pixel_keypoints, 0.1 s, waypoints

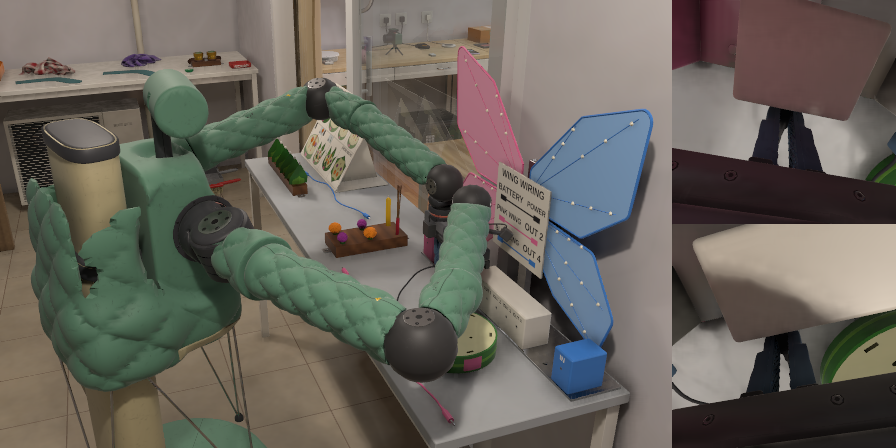R 301 147 1612, 2 91 41, 32 38 -87, 10. L 259 93 1729, 2 91 41, 31 38 -87, 11. Base. Camera 859, -2 -91 -41

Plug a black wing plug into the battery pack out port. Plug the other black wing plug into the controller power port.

R632523501627590498631596504 L606487501606556504602551498 B500500500
